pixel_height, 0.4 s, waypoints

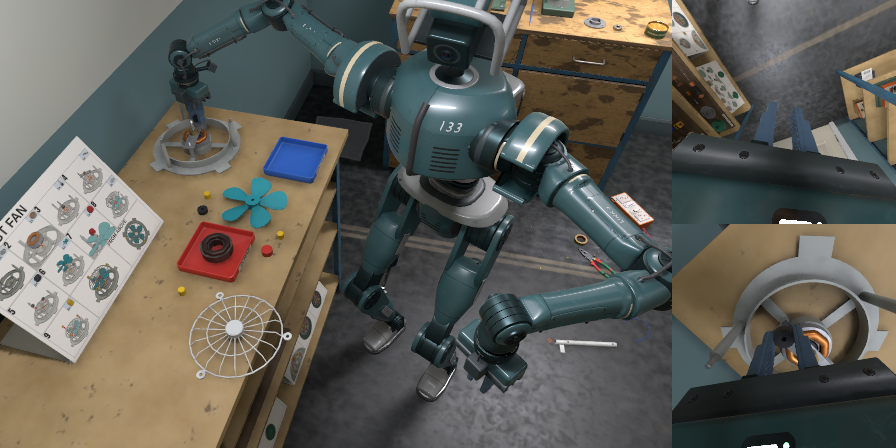R -434 994 1310, 0 100 0, 83 0 -55, 26. L 241 917 430, 0 100 0, 60 0 -80, 20. Base. Camera 1065, -1 75 66, 100 2 0

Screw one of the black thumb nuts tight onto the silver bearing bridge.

R196116070500536500515 L479379149 B500500500
